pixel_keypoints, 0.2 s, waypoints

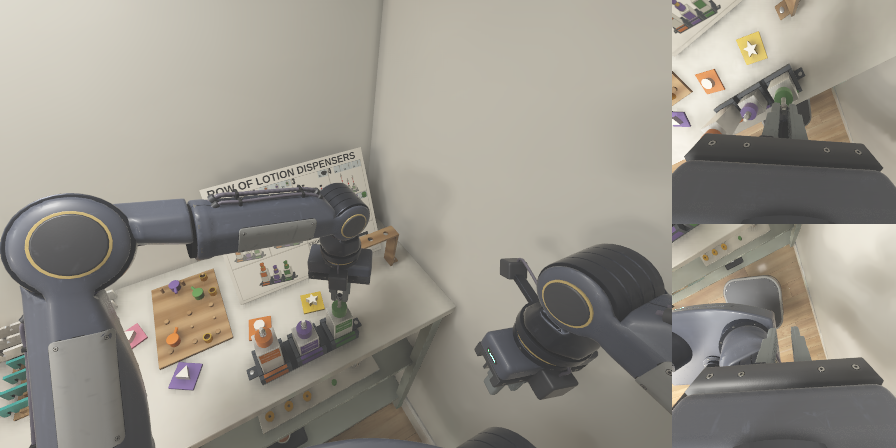R 231 219 431, 0 72 69, 99 -12 12, 20. L 8 142 629, 0 72 69, 99 9 -9, 11. Base. Camera 697, 0 -72 -69

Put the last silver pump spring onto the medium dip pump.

R704675500651738500678730500 L503549508509607508496605507 B500500500
